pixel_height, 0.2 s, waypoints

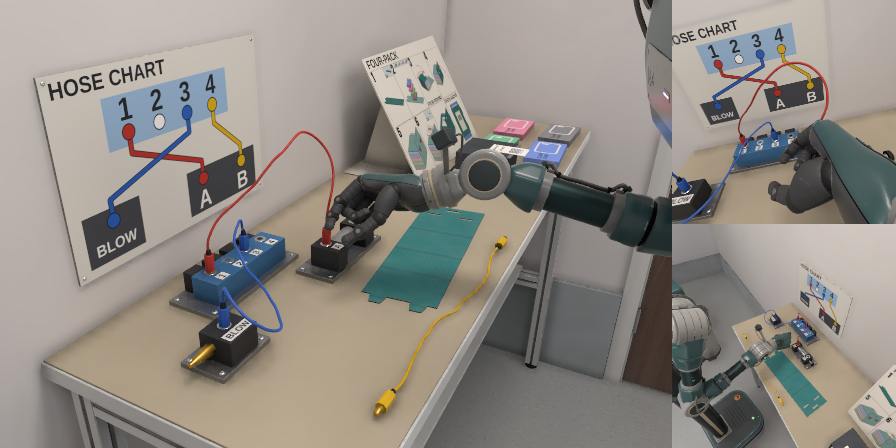R 5 380 783, -70 60 -39, -59 -19 78, 14, tips 15 27 125, 15 68 125, 6 44 74, -10 40 66, -21 39 60. Base. Camera 488, 0 43 90, 100 0 0

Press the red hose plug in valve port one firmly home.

R308238106505508501499t500500500i501500500m500500500r500500499l500500500 B500500500
